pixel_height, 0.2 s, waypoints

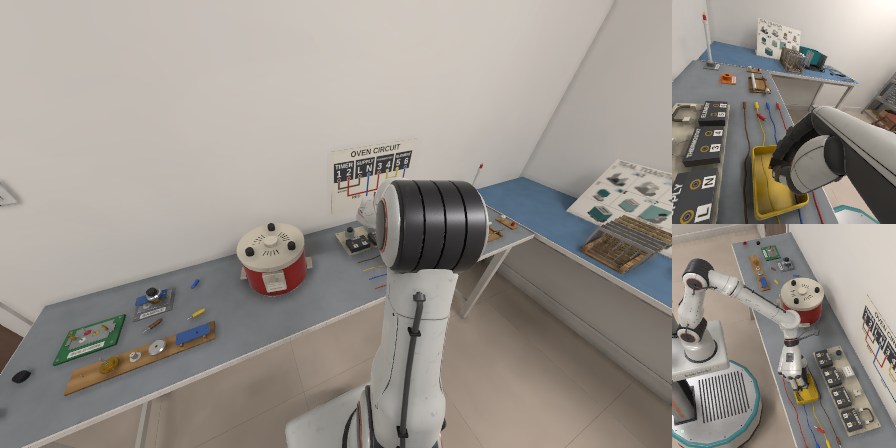R 268 608 631, 10 94 32, 99 -5 -15, 9, tips 21 51 176, 34 80 178, 9 83 178, -14 61 79, -31 59 72. Camera 682, 0 61 79, 100 0 0

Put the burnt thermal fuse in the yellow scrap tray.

R404248072500501499491t502513496i499493498m499495498r499500500l501500500
